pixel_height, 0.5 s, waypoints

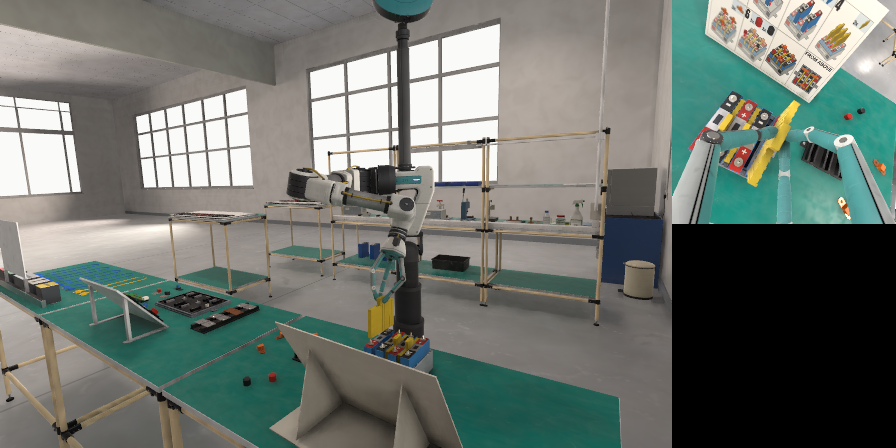R 120 395 1097, -34 82 -46, -81 -1 59, 6, tips 0 -15 199, 4 4 198, -6 4 197. Base. Camera 622, -1 14 99, 100 4 0

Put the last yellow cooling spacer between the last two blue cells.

R382302213499500499503t500521493i492480492m506485495 B500500500
